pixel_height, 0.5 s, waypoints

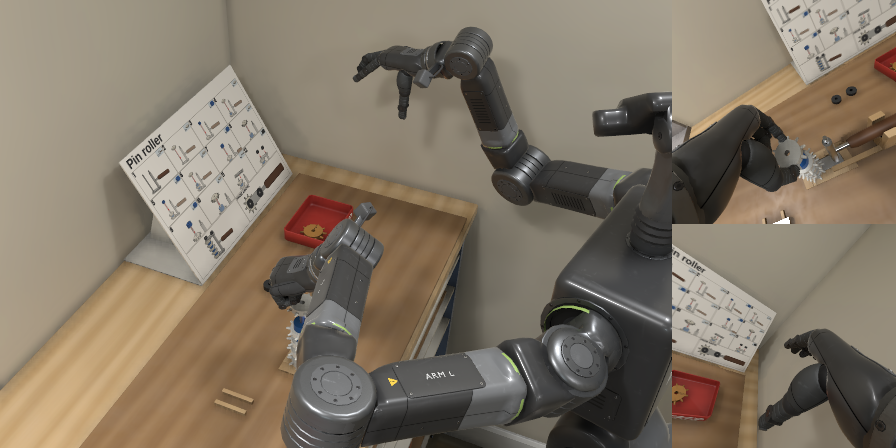R 98 769 1322, -30 92 24, -72 -38 57, 96, tips 15 -12 123, 21 106 124, 4 106 125, -13 107 122, -28 104 102. L -47 929 911, 6 99 14, 92 0 -39, 23, tips 15 -20 124, 15 -71 125, 7 -45 63, -10 -42 56, -22 -42 51. Base. Camera 1100, 1 64 77, 100 -1 0

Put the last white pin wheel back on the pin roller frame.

R380093331t500500500i500500500r500500500 L301303162500501500485t502473493i504525492m500500500r500500500l500500500 B500500500
